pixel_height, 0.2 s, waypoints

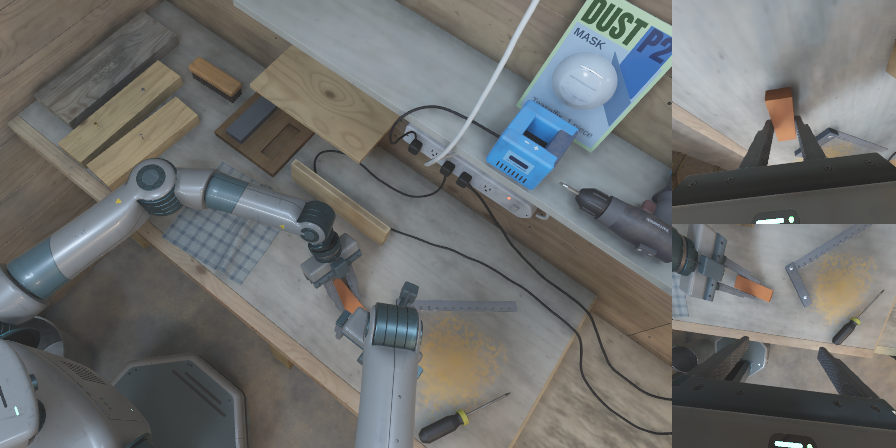R 119 962 132, 0 100 0, 79 0 -61, 128. L 93 1162 290, 32 85 -41, 78 0 62, 39. Base. Camera 1193, 5 92 38, 100 -6 0

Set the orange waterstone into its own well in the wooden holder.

R369355231500500500500 L347297047500500500490 B500500500
